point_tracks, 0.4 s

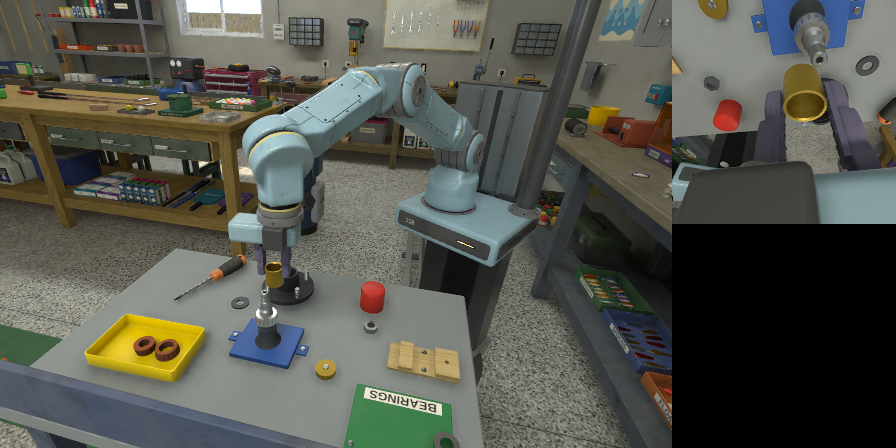R -87 73 578, -4 89 45, -99 -10 11, 28. Camera 505, 3 -89 -46
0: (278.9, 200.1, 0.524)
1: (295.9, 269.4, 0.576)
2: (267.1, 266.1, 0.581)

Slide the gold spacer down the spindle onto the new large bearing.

0: (267.2, 205.0, 0.529)
1: (277.0, 272.4, 0.582)
2: (264.3, 271.0, 0.584)
